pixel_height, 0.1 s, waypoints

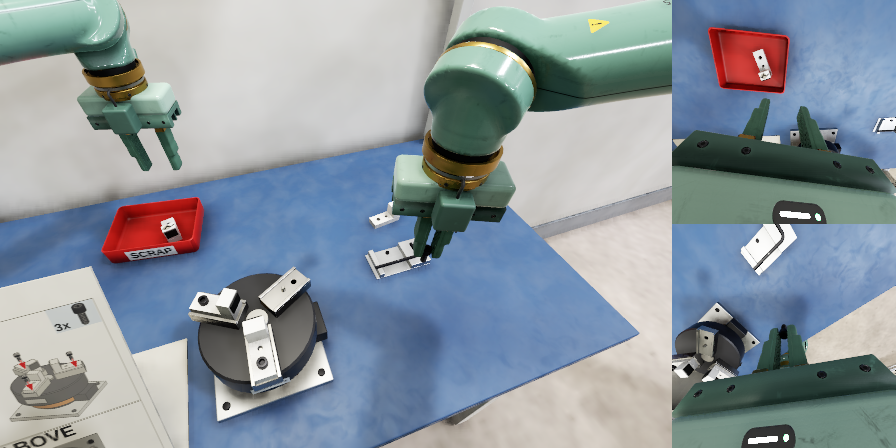R 117 310 247, 0 100 0, 99 0 -11, 11. L -292 309 426, 0 100 0, 100 0 5, 39. Base. Camera 510, 0 74 68, 100 0 0

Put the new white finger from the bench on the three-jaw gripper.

R427245200501501500489 L159161200500500500501 B503490496
